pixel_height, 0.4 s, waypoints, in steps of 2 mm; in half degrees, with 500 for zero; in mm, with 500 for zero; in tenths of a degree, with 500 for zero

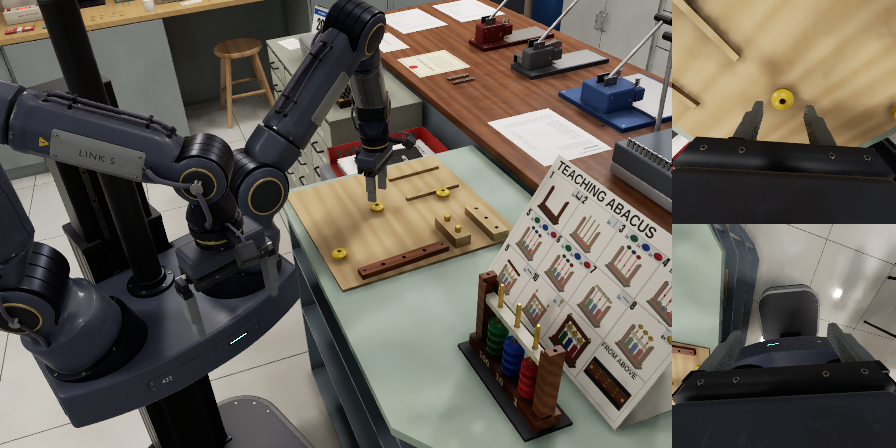R -191 573 644, 0 100 0, -77 0 -63, 110. L 34 803 1297, 0 100 0, -45 -1 -89, 52. Base. Camera 1613, -5 57 82, 100 9 0

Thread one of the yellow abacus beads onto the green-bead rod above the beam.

R235305520 L375191402500500500500 B500500500
